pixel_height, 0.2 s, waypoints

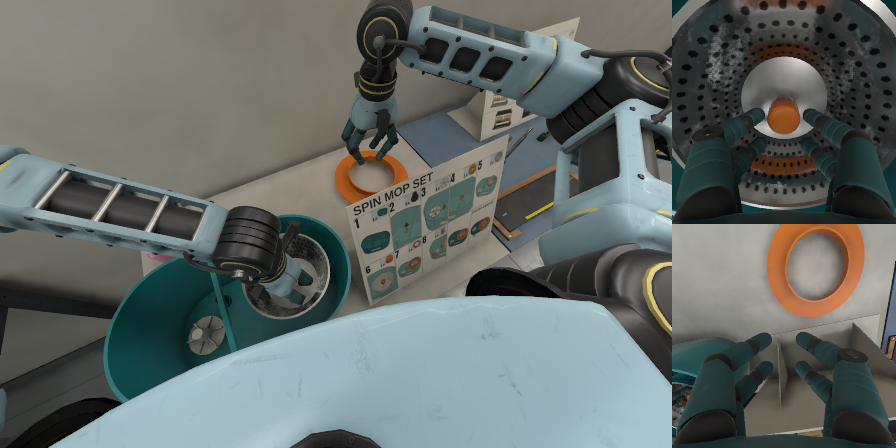R 70 360 377, 2 100 0, 96 -2 29, 24, tips 18 -20 131, 19 20 131, -19 21 131, -19 -21 132. L -105 469 110, 0 100 0, 92 0 -38, 39, tips 18 27 131, 19 -28 131, -19 -27 131, -19 27 131. Base. Camera 612, 0 88 48, 100 0 0

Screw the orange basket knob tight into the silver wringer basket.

R366150252500500500499t500500500i500500500m500500500r500500500 L290284143500430500499t500500500i500500500m500500500r500500500 B500500500
